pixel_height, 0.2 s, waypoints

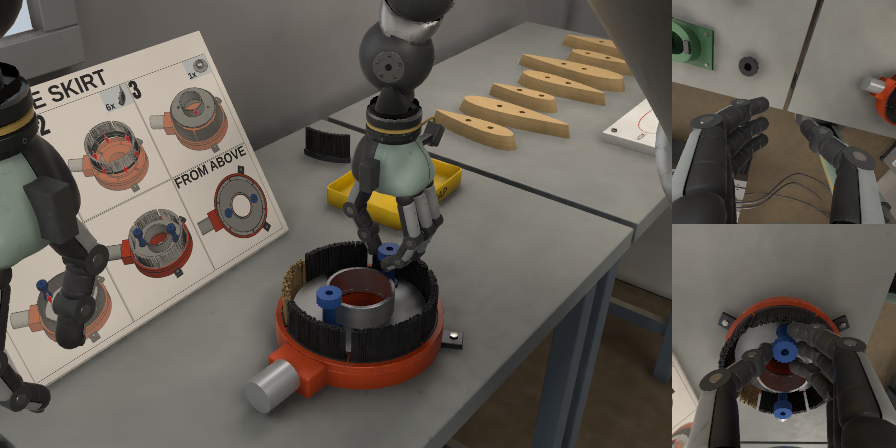R 63 501 760, 1 100 0, 83 -1 -56, 22, tips 0 -20 145, 23 13 145, 0 20 147, -23 12 145. L -188 326 375, 0 100 0, 48 0 88, 33, tips 0 27 145, 23 -24 147, 0 -24 147, -23 -24 147. Base. Camera 593, 0 53 85, 100 0 0

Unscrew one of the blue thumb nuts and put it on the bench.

R389246093500448500485t500508497i500501500m500492498r500502501 L037350267500500500501t500500500i500499499m500499499r500499499 B500500500
